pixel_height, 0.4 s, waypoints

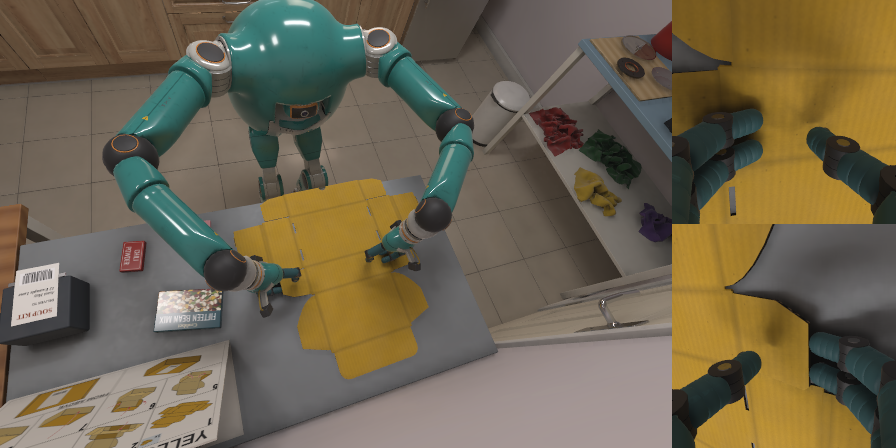R -10 770 185, 44 89 14, -85 46 -27, 32, tips 0 -24 146, 12 25 147, -12 25 147. L 229 774 262, -25 97 -9, -92 -26 -30, 29, tips 0 24 146, 12 -22 147, -12 -22 147. Base. Camera 798, 14 90 41, 99 -15 0

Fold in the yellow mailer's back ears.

R289278050501499498499t500500500i500498499m500498499 L376257018500500500504t500500499i500496501m500496502 B500500500
